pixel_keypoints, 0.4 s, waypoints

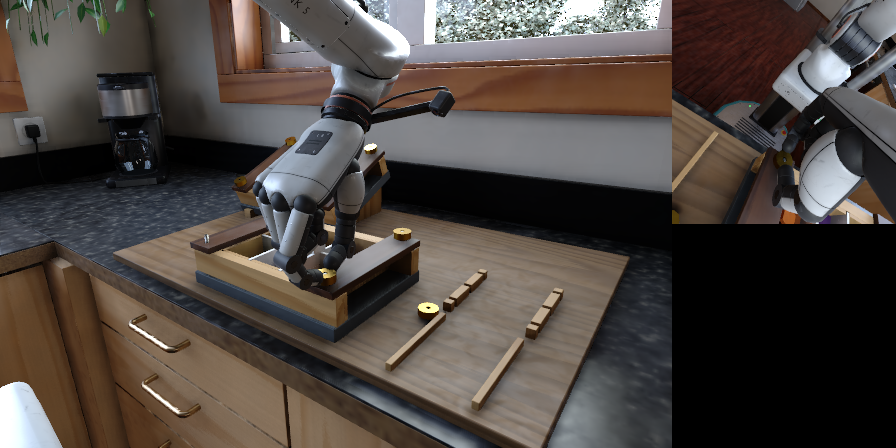R -15 69 549, 4 95 32, -63 27 -73, 7, tips 18 46 154, 25 87 156, 9 62 90, -14 59 81, -31 59 73. Base. Camera 334, -3 -94 -33

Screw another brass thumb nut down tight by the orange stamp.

R484442502493579495480586511t512523488i504479489m500501499r500502499l500501499 B500500500
